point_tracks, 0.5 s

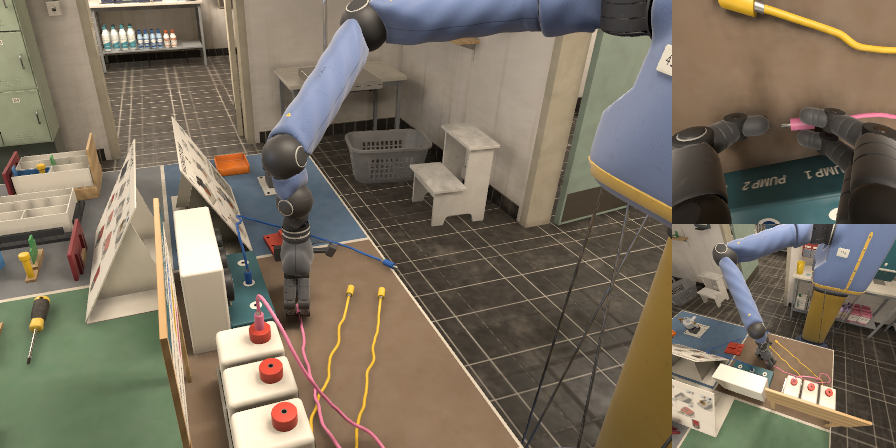R -83 182 1209, 1 87 49, 1 49 -87, 34, tips 0 -29 159, 15 27 160, -15 27 160. Base. Camera 764, 0 -87 -49
0: (296.5, 258.5, 1.150)
1: (299.3, 295.2, 1.233)
2: (298.1, 310.0, 1.186)
3: (0.000, -0.029, 0.159)
4: (0.015, 0.027, 0.160)
5: (-0.015, 0.027, 0.160)
base: (0.000, 0.000, 0.000)

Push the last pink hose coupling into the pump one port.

0: (313.9, 257.2, 1.159)
1: (315.5, 293.7, 1.242)
2: (314.9, 308.4, 1.194)
4: (0.015, 0.028, 0.160)
5: (-0.015, 0.028, 0.161)
